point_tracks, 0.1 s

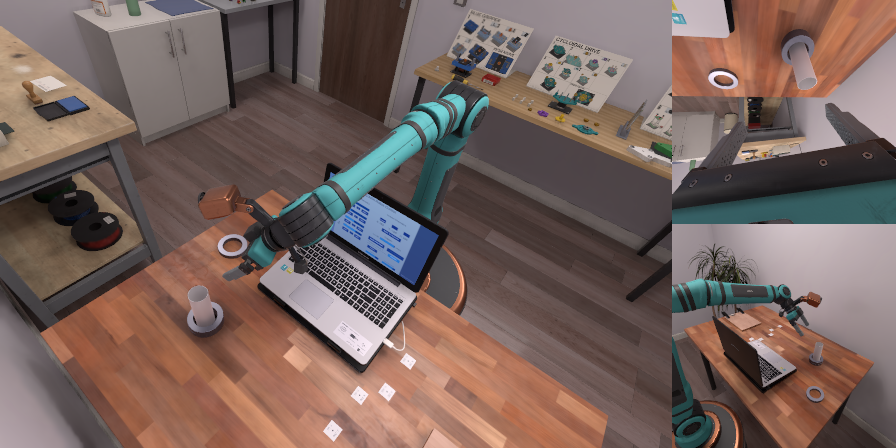R -217 72 823, -71 36 60, -25 68 -69, 110. Base. Camera 916, 11 -69 -71
0: (272.1, 237.2, 0.751)
1: (251.8, 234.7, 0.868)
2: (227.2, 276.8, 0.778)
base: (0.000, 0.000, 0.000)

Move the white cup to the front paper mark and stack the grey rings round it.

0: (265.2, 273.9, 0.738)
1: (249.3, 260.6, 0.859)
2: (215.2, 302.8, 0.772)
